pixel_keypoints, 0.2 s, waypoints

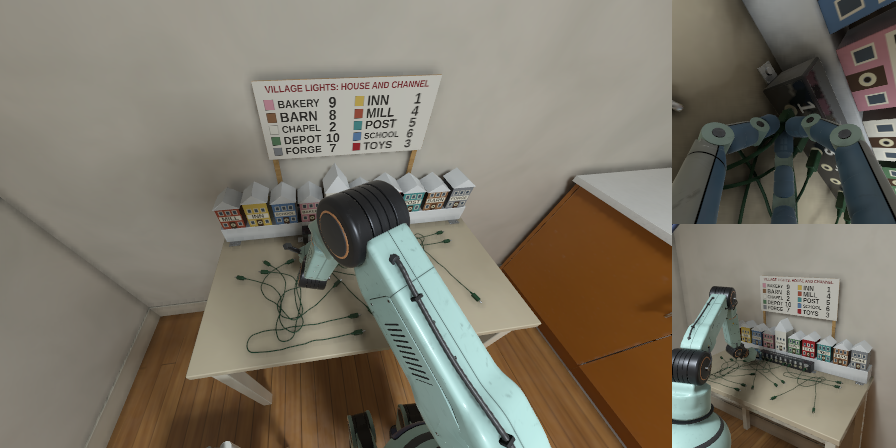R -93 80 860, -12 -24 96, 82 -56 -4, 5, tips 0 -14 146, 9 5 144, -7 4 145. Base. Camera 1503, 0 -70 -71

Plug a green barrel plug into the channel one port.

R476545512473528510477525510t500506498i498499499m505498498 B500500500
